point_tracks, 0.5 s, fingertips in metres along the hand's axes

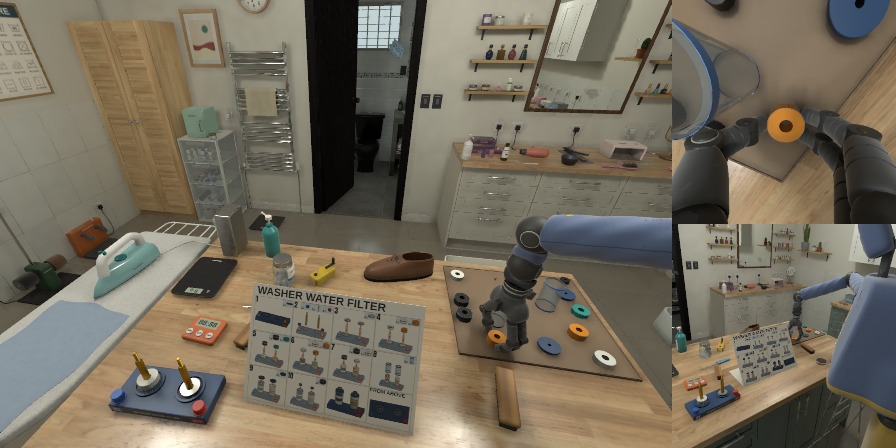R 475 331 906, 0 86 51, 29 49 -82, 40, tips 0 -31 176, 15 31 178, -15 30 178. Base. Camera 783, -1 -86 -51
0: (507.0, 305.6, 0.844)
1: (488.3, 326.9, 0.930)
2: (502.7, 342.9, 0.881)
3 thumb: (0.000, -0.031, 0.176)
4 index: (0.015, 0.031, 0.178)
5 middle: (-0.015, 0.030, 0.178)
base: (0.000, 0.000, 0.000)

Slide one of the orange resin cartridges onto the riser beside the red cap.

0: (507.5, 304.4, 0.841)
1: (490.4, 327.8, 0.921)
2: (501.3, 339.7, 0.884)
3 thumb: (0.000, -0.022, 0.173)
4 index: (0.015, 0.022, 0.176)
5 middle: (-0.015, 0.022, 0.176)
